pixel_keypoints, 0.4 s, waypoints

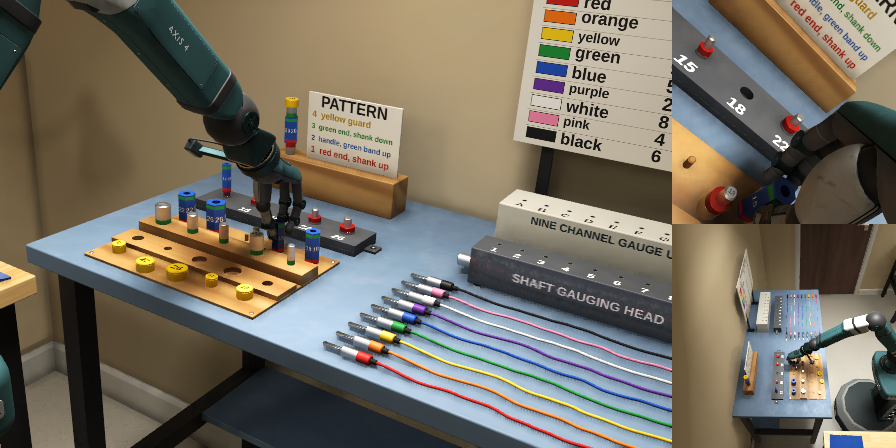R -91 5 1194, -2 91 41, 59 -32 74, 15, tips 15 31 124, 24 61 126, 6 61 126. Base. Camera 505, 5 -92 -38

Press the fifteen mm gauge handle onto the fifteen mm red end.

R441396500438506505446500495t502517495i498490497m500493497 B500500500
